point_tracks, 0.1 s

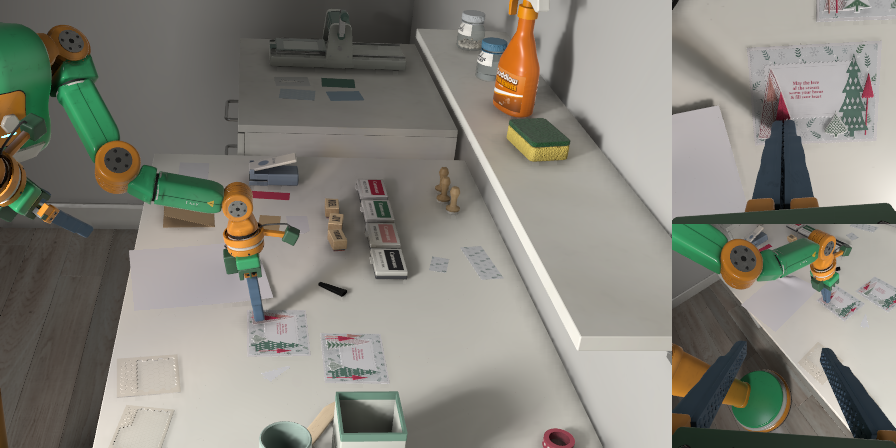R -386 -17 1307, 26 26 93, 77 53 -36, 80. L -139 159 1661, 11 86 50, 13 48 -86, 0. Camera 963, 6 -88 -48
0: (11.9, 186.2, 1.195)
1: (38.3, 192.6, 1.325)
2: (85.1, 230.2, 1.289)
10: (246.9, 255.1, 1.601)
11: (257.9, 314.8, 1.652)
12: (257.2, 308.3, 1.670)

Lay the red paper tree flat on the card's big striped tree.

0: (10.8, 186.2, 1.195)
1: (37.3, 192.6, 1.325)
2: (84.2, 230.1, 1.289)
10: (246.1, 256.1, 1.601)
11: (257.3, 315.6, 1.653)
12: (256.7, 309.3, 1.670)
